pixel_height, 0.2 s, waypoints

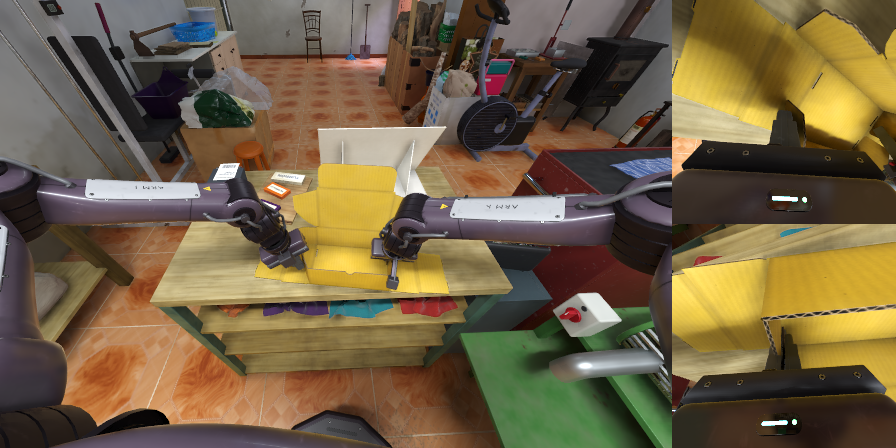R 152 572 420, 6 90 44, -99 1 12, 2. L -104 565 389, 28 95 15, 89 -31 32, 0. Base. Head 9 46. Camera 604, 0 72 70, 100 0 0

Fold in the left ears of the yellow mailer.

R386259014502499500498 L308261038507517503500 B500500500
